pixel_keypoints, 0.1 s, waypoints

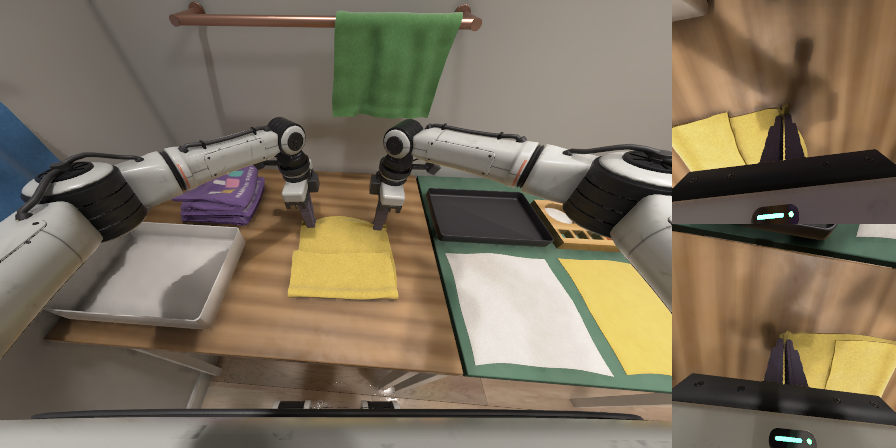R 118 1 637, -5 64 77, -7 76 -64, 4. L -72 -7 642, 11 64 76, 8 -76 64, 4. Base. Head 0 50. Camera 1283, 0 -64 -76

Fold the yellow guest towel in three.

R550455506540498500541505509 L465449508475490510473504501 B500500500
